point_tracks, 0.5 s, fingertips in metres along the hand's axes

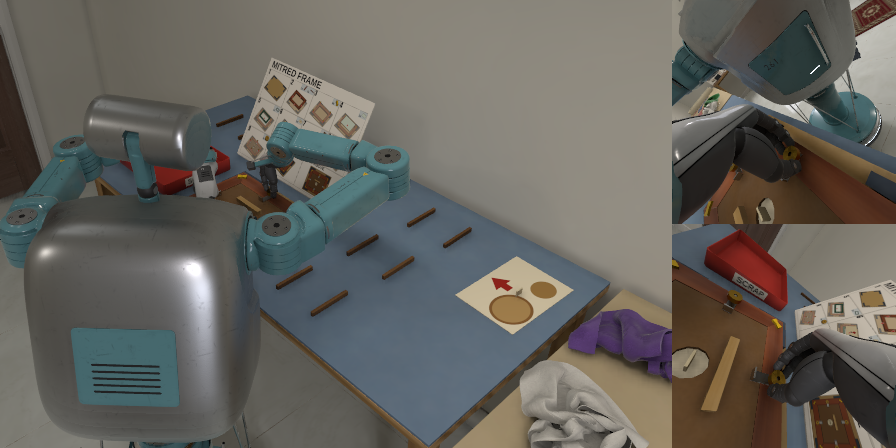R -169 -91 1709, 0 81 58, -32 -55 77, 20, tips 15 29 125, 25 64 125, 6 63 126. L -314 -11 1598, 0 82 57, -33 -54 78, 20, tips 16 -28 125, 24 -64 126, 6 -62 125. Base. Camera 973, 0 -81 -58
0: (268.0, 148.3, 1.639)
1: (272.5, 192.4, 1.694)
2: (268.8, 184.7, 1.725)
3 thumb: (0.015, 0.029, 0.125)
4 index: (0.025, 0.064, 0.125)
5 middle: (0.006, 0.063, 0.126)
10: (201.2, 176.2, 1.530)
11: (205.7, 214.2, 1.613)
12: (208.6, 222.8, 1.583)
13 thumb: (0.016, -0.028, 0.125)
14 index: (0.024, -0.064, 0.126)
15 middle: (0.006, -0.062, 0.125)
base: (0.000, 0.000, 0.000)

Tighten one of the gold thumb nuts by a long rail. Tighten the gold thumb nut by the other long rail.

0: (267.9, 147.7, 1.638)
1: (278.3, 190.0, 1.700)
2: (263.1, 186.1, 1.716)
3 thumb: (0.015, 0.026, 0.125)
4 index: (0.025, 0.066, 0.124)
5 middle: (0.006, 0.066, 0.126)
10: (201.2, 175.8, 1.528)
11: (199.3, 215.6, 1.605)
12: (214.5, 220.0, 1.590)
13 thumb: (0.016, -0.026, 0.125)
14 index: (0.024, -0.067, 0.125)
15 middle: (0.006, -0.065, 0.125)
